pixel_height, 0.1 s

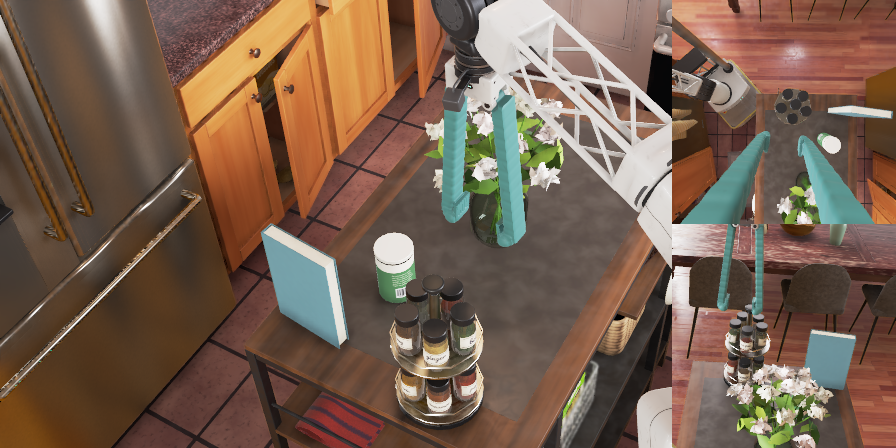R 113 1072 1062, 2 100 2, -77 0 64, 74. Camera 1450, -8 70 71, 99 11 0

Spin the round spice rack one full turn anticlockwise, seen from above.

R458234376498520502492
